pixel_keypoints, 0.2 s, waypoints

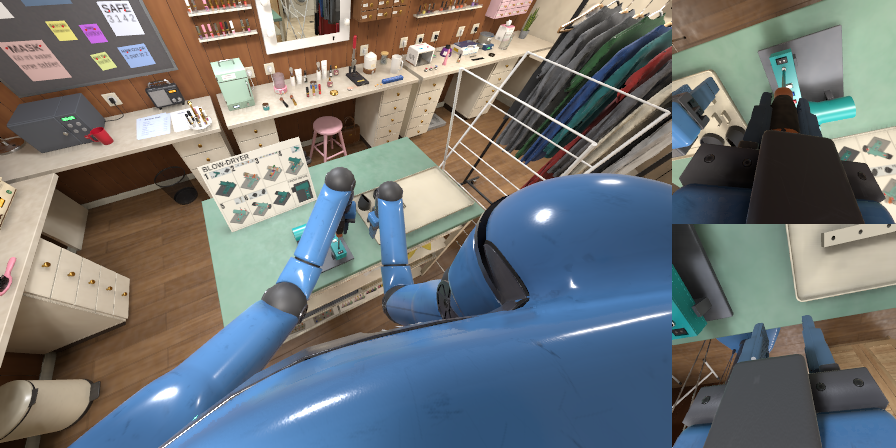R 163 31 868, 0 56 83, 91 -35 23, 42. L 11 17 755, 0 55 83, -100 -2 1, 30. Base. Camera 860, 0 -56 -83

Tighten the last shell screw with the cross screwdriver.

R546483500 L503473497500507494505504501 B500500500
